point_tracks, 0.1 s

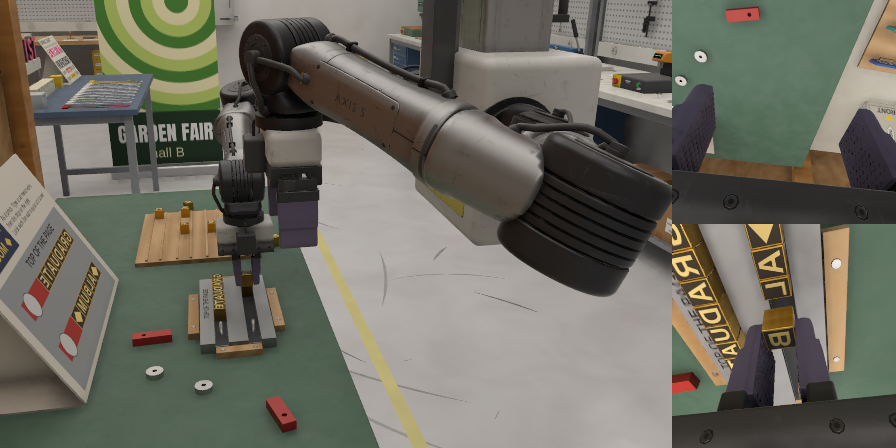R -157 90 1185, 1 94 34, 98 -7 18, 19. L -48 -6 730, 0 94 34, 19 33 -92, 94. Base. Camera 551, 0 -94 -34
0: (242.3, 209.6, 1.145)
1: (234.7, 275.1, 1.182)
2: (257.0, 273.2, 1.189)
10: (287.7, 107.5, 0.690)
11: (297.9, 236.1, 0.678)
12: (284.1, 202.0, 0.783)
base: (0.000, 0.000, 0.000)

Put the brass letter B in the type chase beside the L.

0: (242.7, 212.1, 1.147)
1: (237.7, 277.0, 1.185)
2: (254.8, 275.6, 1.190)
10: (287.4, 107.4, 0.690)
11: (297.6, 236.0, 0.678)
12: (283.8, 201.8, 0.783)
